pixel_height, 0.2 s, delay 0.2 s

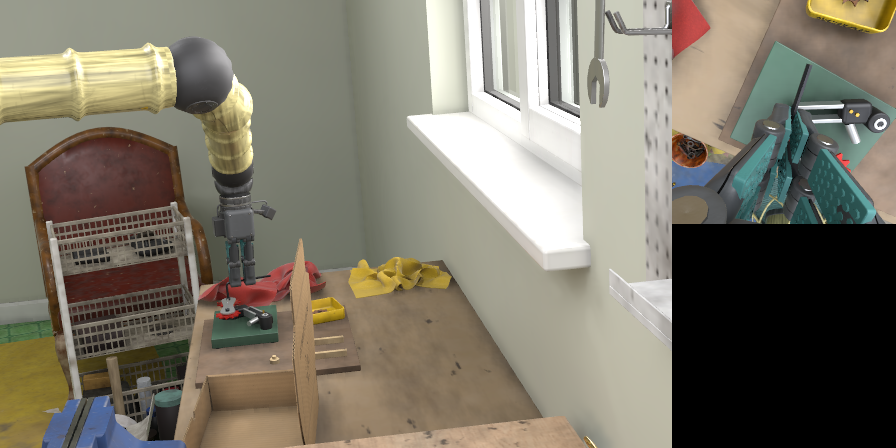R -245 605 1983, -3 100 -1, 27 -1 -96, 3. Base. Camera 720, -2 25 97, 100 9 0

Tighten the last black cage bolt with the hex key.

R241276115499516499497 B500500500
